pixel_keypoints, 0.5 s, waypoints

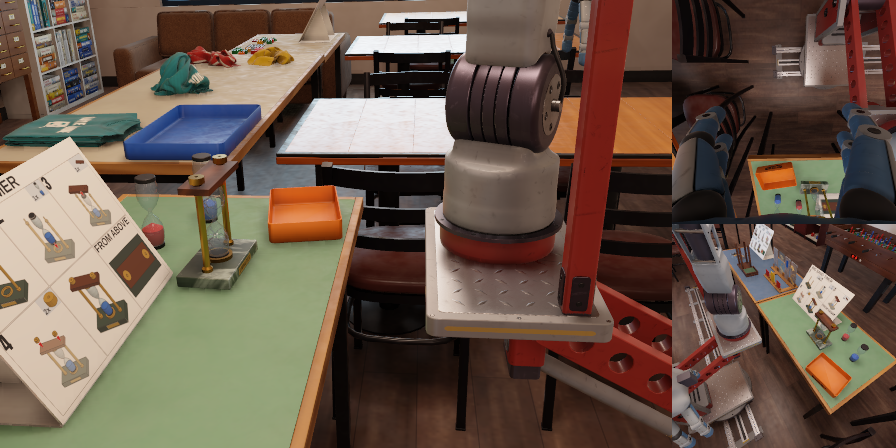R 446 -308 1182, 3 92 39, -12 39 -91, 126, tips 18 -74 147, 18 74 147, -18 74 147, -18 -74 147. Base. Camera 1337, -3 -92 -39

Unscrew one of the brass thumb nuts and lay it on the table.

R755140500 B500446500
